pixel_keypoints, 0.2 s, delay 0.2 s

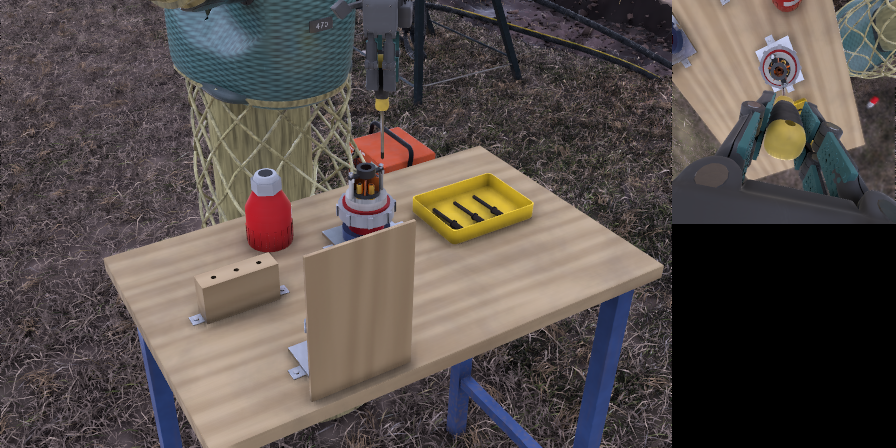R 83 -262 1461, 3 84 54, 20 -54 82, 31. Base. Camera 913, -2 -84 -54

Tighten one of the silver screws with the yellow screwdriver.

R545182502543287505547273499 B500500500
